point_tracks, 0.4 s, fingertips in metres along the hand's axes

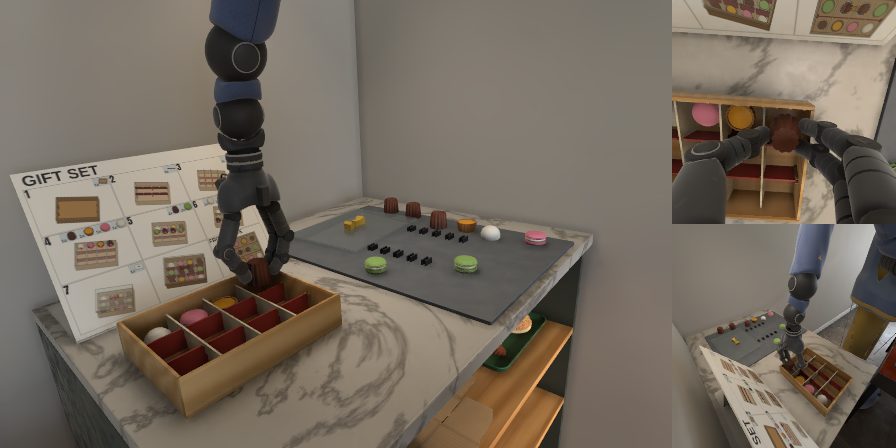R -140 77 745, 6 95 31, 69 -26 68, 32, tips 0 -28 176, 15 28 178, -15 24 177. Base. Camera 1225, -6 -95 -30
0: (248.8, 201.3, 0.708)
1: (244.8, 271.0, 0.728)
2: (268.4, 261.4, 0.763)
3 thumb: (0.000, -0.028, 0.176)
4 index: (0.015, 0.028, 0.178)
5 middle: (-0.015, 0.024, 0.177)
base: (0.000, 0.000, 0.000)

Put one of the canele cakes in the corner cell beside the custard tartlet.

0: (248.8, 198.0, 0.707)
1: (237.4, 270.8, 0.716)
2: (274.9, 255.9, 0.772)
3 thumb: (0.000, -0.047, 0.176)
4 index: (0.015, 0.049, 0.178)
5 middle: (-0.015, 0.044, 0.178)
